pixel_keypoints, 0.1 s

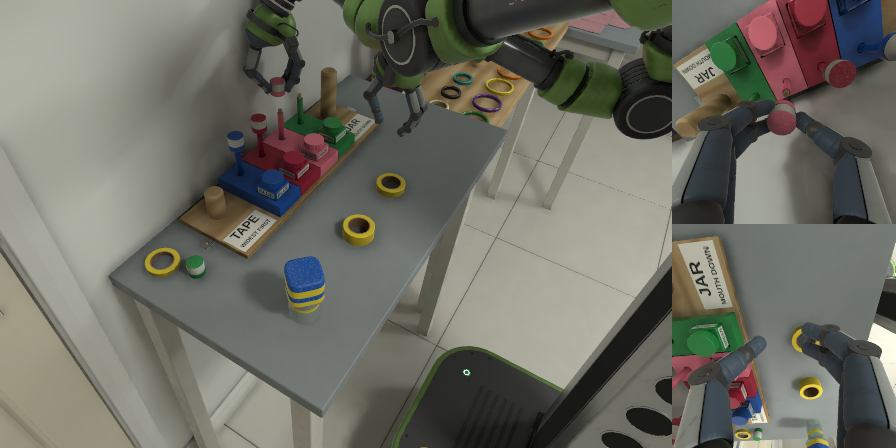R 109 -200 990, -3 69 72, 85 40 -34, 38, tips 0 -28 145, 12 27 146, -12 27 146. L -115 -271 982, 0 68 74, -88 34 -32, 19, tips 0 18 144, 12 -18 146, -12 -17 146. Base. Camera 689, 3 -69 -72

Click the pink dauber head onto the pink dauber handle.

R562262500543339499567352501t500500499i500500500m500501500 L434204499435295502446289497t500472486i500524489m500524489 B500500500
